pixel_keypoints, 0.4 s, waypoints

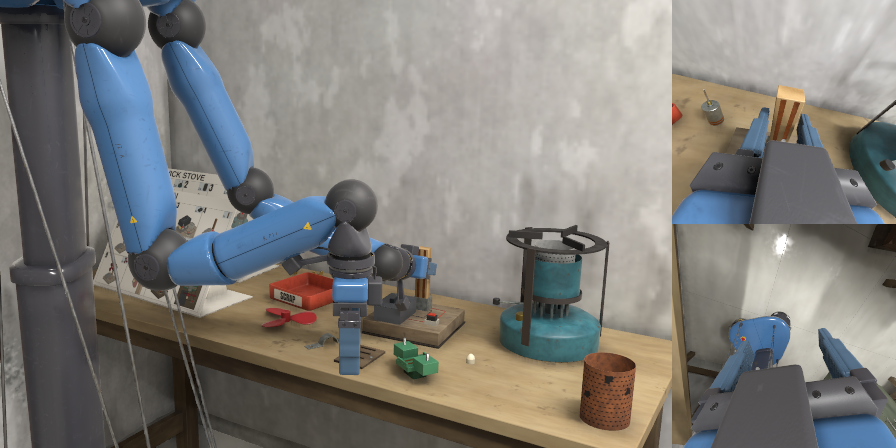R 21 191 1145, 0 97 24, -4 24 -97, 94. L 203 103 1808, 45 10 89, 88 11 -46, 42. Base. Camera 666, 0 -97 -24

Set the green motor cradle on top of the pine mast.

R514574500 L559552471599562468557555478 B500500500
